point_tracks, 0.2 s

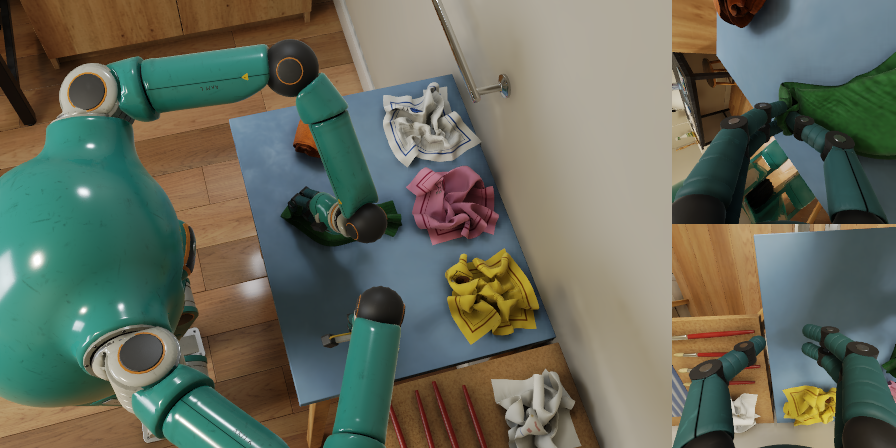R 52 223 1328, -6 41 91, -27 -89 38, 40, tips 0 -29 145, 12 28 147, -12 28 147. L -71 -34 1526, -53 -14 83, 50 75 44, 0, tips 0 9 146, 12 -5 148, -12 -6 147. Base. Camera 2180, 5 -41 -91
0: (371.3, 330.5, 1.219)
1: (369.3, 365.5, 1.317)
2: (359.6, 333.2, 1.339)
3: (0.000, -0.029, 0.145)
4: (0.012, 0.028, 0.147)
5: (-0.012, 0.028, 0.147)
10: (331.6, 213.8, 1.426)
11: (302.8, 210.0, 1.530)
12: (297.6, 202.5, 1.522)
13: (0.000, 0.009, 0.146)
14: (0.012, -0.005, 0.148)
15: (-0.012, -0.006, 0.147)
base: (0.000, 0.000, 0.000)

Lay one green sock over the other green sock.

0: (371.2, 330.4, 1.219)
1: (369.2, 365.5, 1.317)
2: (359.5, 333.0, 1.339)
3: (0.000, -0.030, 0.145)
4: (0.012, 0.029, 0.147)
10: (329.3, 208.7, 1.419)
11: (308.6, 215.7, 1.533)
12: (295.2, 197.9, 1.517)
13: (0.000, 0.025, 0.146)
14: (0.012, -0.023, 0.147)
15: (-0.012, -0.024, 0.147)
